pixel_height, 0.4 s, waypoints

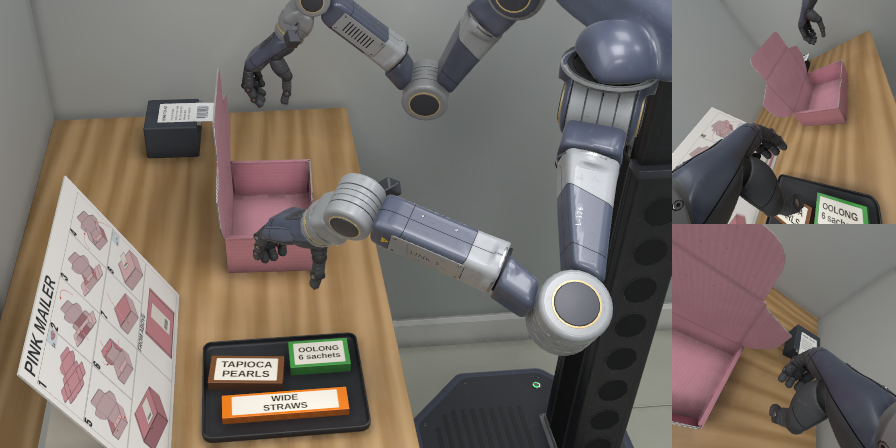R -119 907 1586, 15 99 1, -98 14 14, 33, tips 15 23 124, 21 71 125, 4 70 125, -12 71 121, -27 74 109. L -54 904 1079, -8 99 9, 68 12 -73, 66, tips 15 -6 124, 21 -87 126, 4 -87 125, -13 -88 122, -27 -90 109. Base. Camera 1080, 0 61 79, 100 -1 0

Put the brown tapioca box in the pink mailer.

R271098174500500500501t500500500l500500500 L275280168492540503501t500500500i500500500m500500500r500500500l500500500 B500500500
